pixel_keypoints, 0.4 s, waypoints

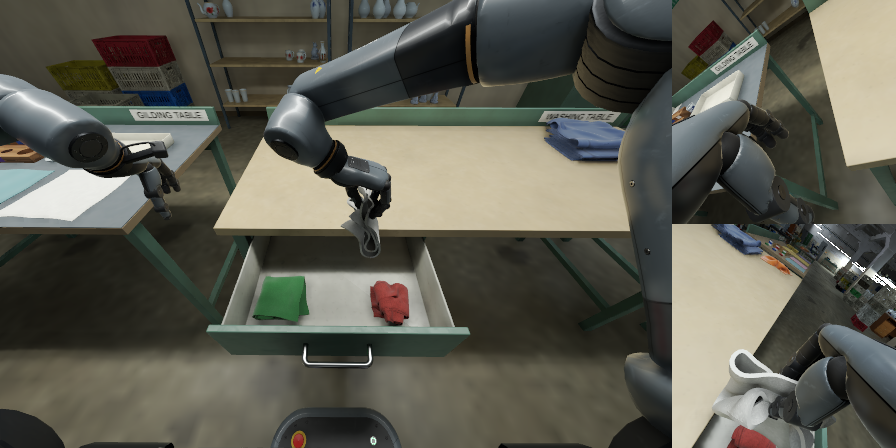R 73 -42 480, 17 63 76, 99 -12 -13, 7, tips 14 28 125, 24 51 125, 6 52 126, -13 49 121. L -374 -55 499, 0 70 71, 37 66 -65, 80, tips 17 2 123, 28 -95 125, 6 -95 125, -17 -95 121. Base. Head 0 45. Camera 1238, 0 -71 -71

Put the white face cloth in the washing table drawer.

R526441471528507473538505473t508544481i498477488m500486493r500495498 L298386501329481505335444496t500500500i500500500r500499500 B500500500
